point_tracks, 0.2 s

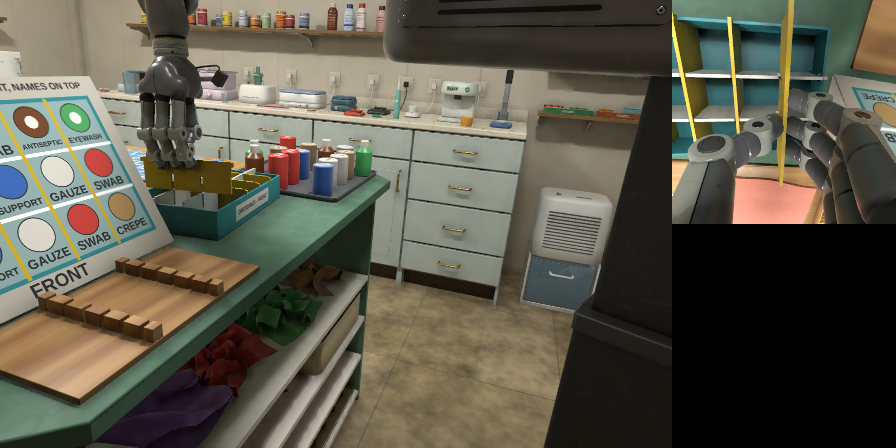R -290 -124 870, 1 98 20, -25 20 -95, 0, tips 0 -11 175, 30 10 178, 0 10 178, -30 9 178. Base. Camera 1109, 5 -94 -33
0: (172.9, 88.7, 0.846)
1: (181.0, 155.7, 0.880)
2: (174.9, 156.4, 0.861)
3: (0.000, -0.011, 0.175)
4: (0.030, 0.010, 0.178)
5: (0.000, 0.010, 0.178)
6: (-0.030, 0.009, 0.178)
base: (0.000, 0.000, 0.000)

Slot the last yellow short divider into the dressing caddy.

0: (172.5, 94.1, 0.848)
1: (181.1, 160.7, 0.882)
2: (175.0, 161.5, 0.863)
3: (0.000, 0.015, 0.160)
4: (0.030, -0.006, 0.171)
5: (0.000, -0.004, 0.172)
6: (-0.030, -0.005, 0.171)
